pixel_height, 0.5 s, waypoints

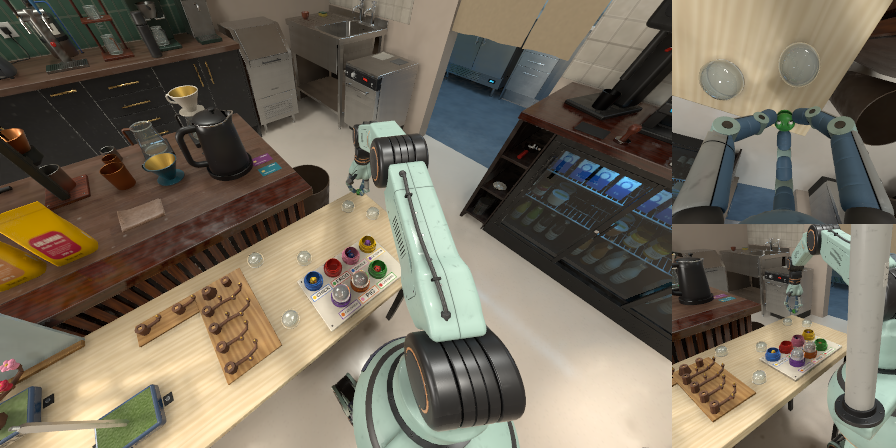R 98 685 726, 1 100 1, -48 0 88, 21, tips 0 -18 147, 17 10 147, -16 9 147. Base. Camera 754, 0 78 62, 100 0 0

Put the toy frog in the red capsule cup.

R353199103499461500485t500503499i497498499m503498499 B500500500
